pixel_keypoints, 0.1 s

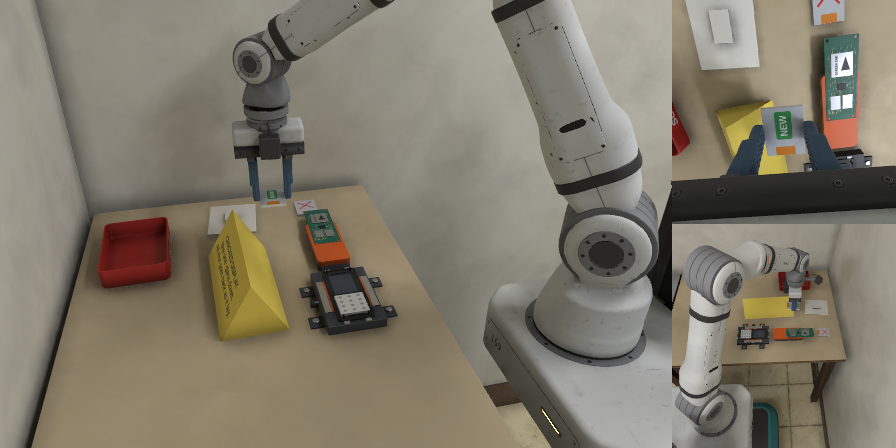R -108 -55 983, 1 86 50, 99 -9 14, 41. Base. Camera 558, -1 -87 -50

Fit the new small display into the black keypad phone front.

R452363461438469463472465463 B500500500
